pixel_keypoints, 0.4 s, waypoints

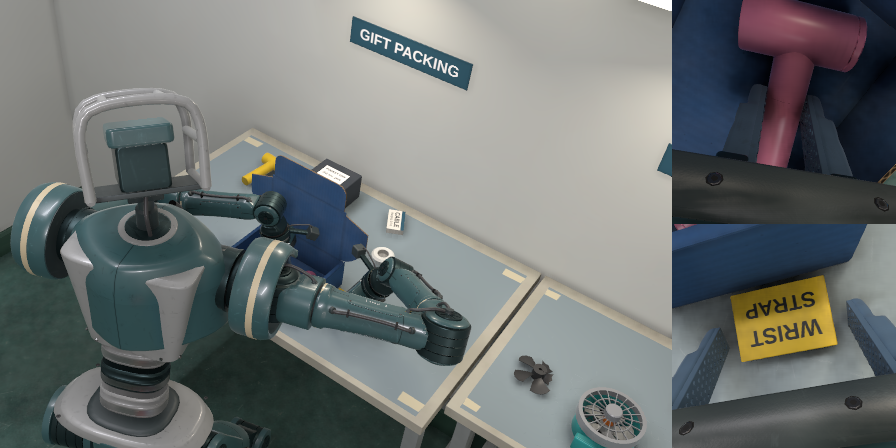R 17 181 1786, -53 36 77, 61 -47 64, 90. L -119 130 1813, 12 79 61, -26 62 -75, 27. Base. Camera 1312, 9 -76 -65

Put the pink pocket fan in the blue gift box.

R535592500495629505517600496 L441523501445595497453569504 B500500500
